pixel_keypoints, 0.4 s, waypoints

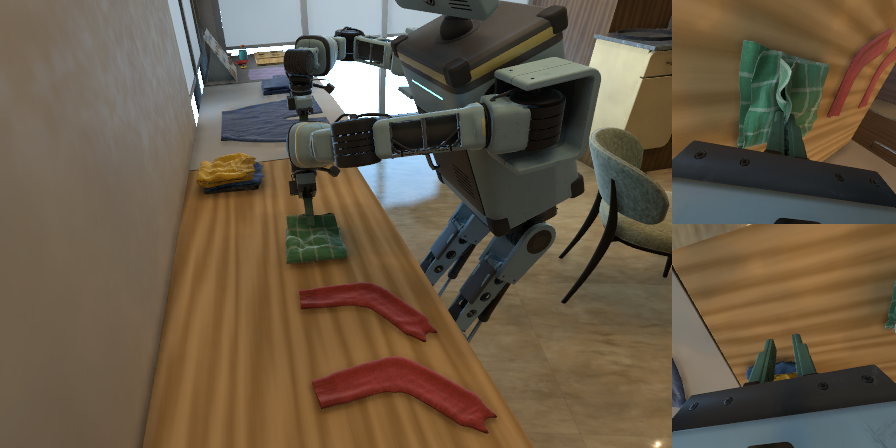R -97 -287 1293, 3 83 55, 22 53 -82, 24. L -67 -5 1097, 12 99 -7, 9 -8 -99, 2. Base. Camera 1445, -4 -84 -55

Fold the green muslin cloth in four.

R465304500 L470435520474499515474501522 B500500500
